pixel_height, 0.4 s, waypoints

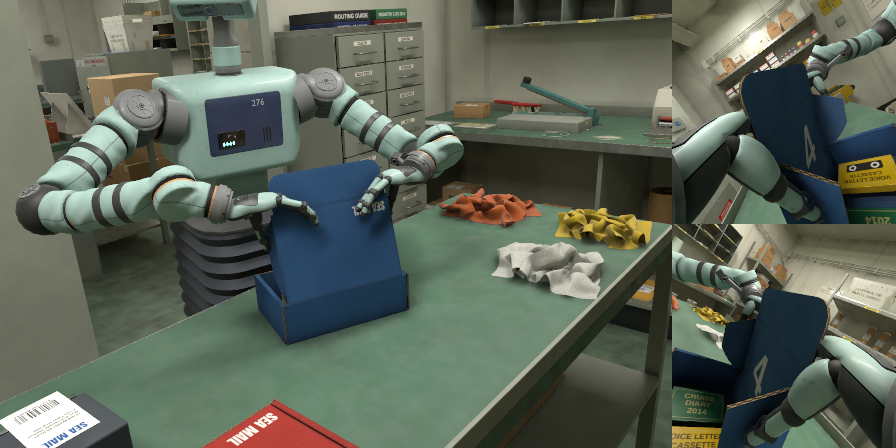R -101 323 929, 52 82 22, 85 -51 -13, 81, tips 12 -12 102, 17 88 105, 3 90 105. L 48 323 999, -50 82 -26, 44 50 74, 81, tips 12 11 103, 18 -89 104, 3 -90 105. Base. Camera 510, -2 32 95, 100 7 0

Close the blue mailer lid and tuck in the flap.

R284236172484494487500t502504502i500501500m500500500 L367218172480507496500t502497501i500500500m500500500 B500500500
